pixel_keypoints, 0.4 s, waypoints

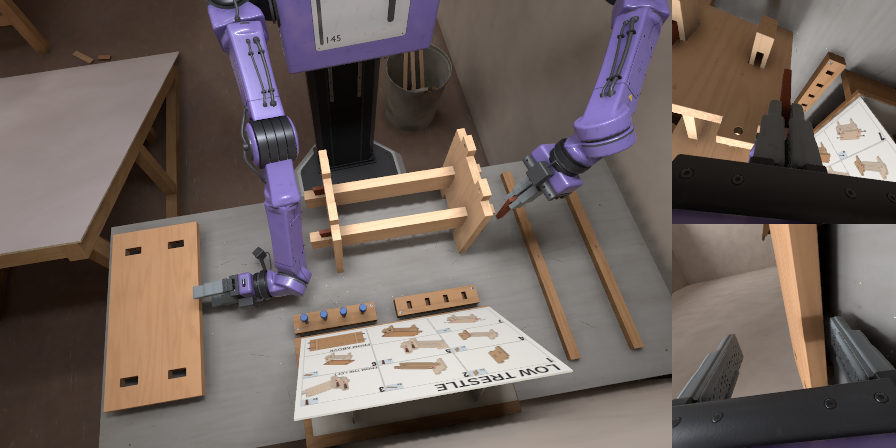R -305 173 987, -97 21 9, 16 36 92, 88. L 368 -49 847, -36 50 79, 34 86 -38, 8. Base. Camera 1031, -4 -39 -92

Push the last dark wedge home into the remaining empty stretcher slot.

R420592500362599500382613500 L704404541661456541658444538 B500500500
